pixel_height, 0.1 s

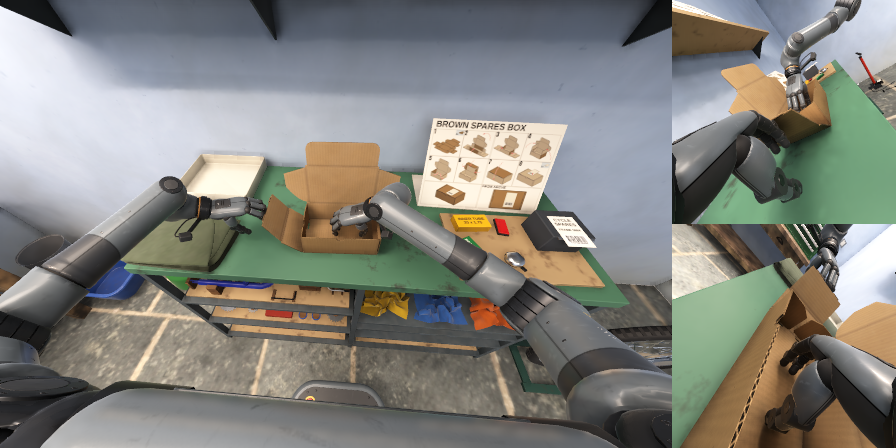R 44 589 461, 0 98 19, -98 -3 17, 65, tips 15 6 123, 27 89 124, 6 86 124, -16 86 121. L -248 536 447, 38 91 14, -86 41 -32, 49, tips 17 -13 124, 26 -77 124, 6 -79 124, -16 -82 121. Base. Head 4 50. Camera 608, 0 76 64, 100 0 0

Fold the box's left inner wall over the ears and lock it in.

R349235000498500498496t502504500i500498500m500500500r500500500 L263218095500508499479t501490498i500504499m500502500r500500500 B500500500
